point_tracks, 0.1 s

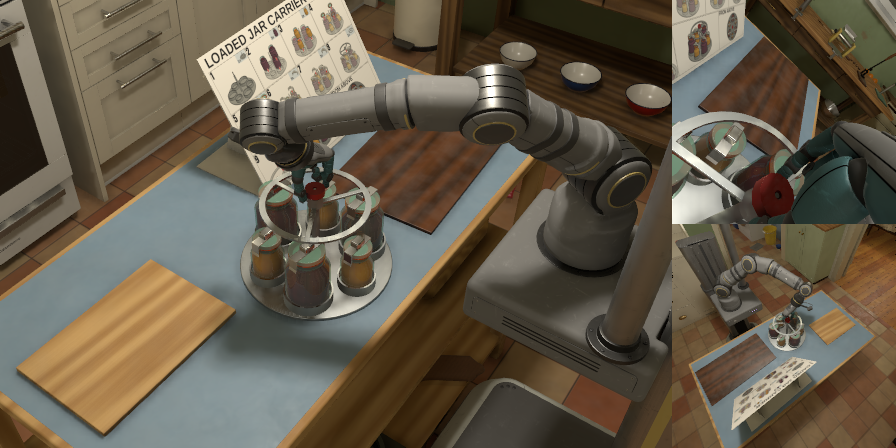R -35 -57 1286, -1 72 69, 72 -48 51, 24, tips 13 14 105, 13 64 106, 6 37 54. Base. Camera 1816, 0 -73 -69
0: (312.4, 128.7, 1.203)
1: (303.5, 194.2, 1.275)
2: (323.2, 181.9, 1.297)
3: (0.013, 0.014, 0.105)
4: (0.013, 0.064, 0.106)
5: (0.006, 0.037, 0.054)
base: (0.000, 0.000, 0.000)

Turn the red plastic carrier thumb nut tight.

0: (312.7, 128.0, 1.203)
1: (309.6, 196.9, 1.269)
2: (317.5, 178.5, 1.302)
3: (0.013, 0.012, 0.105)
4: (0.013, 0.067, 0.106)
5: (0.006, 0.036, 0.060)
